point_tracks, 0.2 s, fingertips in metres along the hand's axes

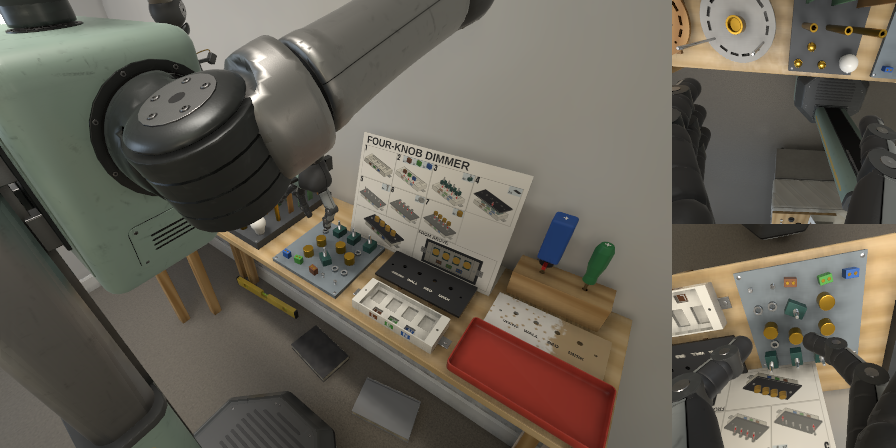R -47 -19 796, 5 78 62, -71 -41 57, 43, tips 0 -37 145, 23 102 129, 0 24 147, -23 102 129. L -369 -302 925, 6 79 61, 77 36 -54, 126, tips 0 76 145, 23 -74 147, 0 -74 147, -23 -74 147. Base. Camera 654, -6 -79 -61
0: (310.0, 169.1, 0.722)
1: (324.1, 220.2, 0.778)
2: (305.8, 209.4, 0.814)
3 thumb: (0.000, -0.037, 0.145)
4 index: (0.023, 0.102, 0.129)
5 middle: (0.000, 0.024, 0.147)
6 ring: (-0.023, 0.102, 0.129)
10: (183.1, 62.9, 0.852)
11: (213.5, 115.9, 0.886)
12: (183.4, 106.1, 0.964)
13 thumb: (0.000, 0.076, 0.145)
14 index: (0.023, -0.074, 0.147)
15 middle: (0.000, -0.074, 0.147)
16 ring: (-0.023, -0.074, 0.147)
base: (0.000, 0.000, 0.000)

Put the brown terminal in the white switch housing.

0: (309.1, 179.8, 0.736)
1: (321.1, 228.0, 0.796)
2: (306.8, 218.9, 0.825)
3 thumb: (0.000, -0.025, 0.145)
4 index: (0.023, 0.103, 0.129)
5 middle: (0.000, 0.022, 0.147)
6 ring: (-0.023, 0.103, 0.129)
10: (183.2, 62.9, 0.852)
11: (213.5, 116.0, 0.886)
12: (183.5, 106.1, 0.964)
